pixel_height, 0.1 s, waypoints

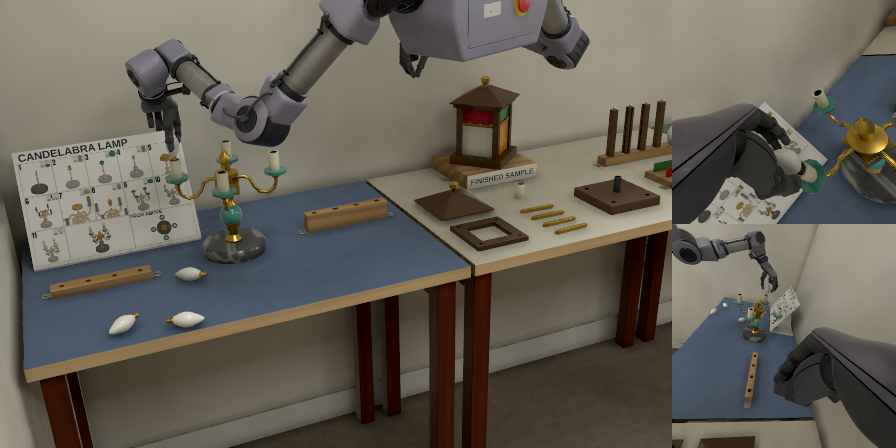R 185 455 2028, -5 94 -33, -100 -5 1, 0, tips 15 41 124, 21 52 125, 5 49 125, -12 41 60, -27 39 55. L -420 534 1765, 0 100 0, 6 0 -100, 43, tips 15 -17 125, 23 -76 125, 5 -76 125, -11 -40 66, -27 -38 59. Base. Camera 831, -2 40 92, 100 5 0

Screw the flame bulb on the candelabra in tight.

R414071376501501500500t500503498i500498499m500500499r500500500l500500500 L171141297499494500499t500498500i500501500m500499500r500500500l500500500 B501500499
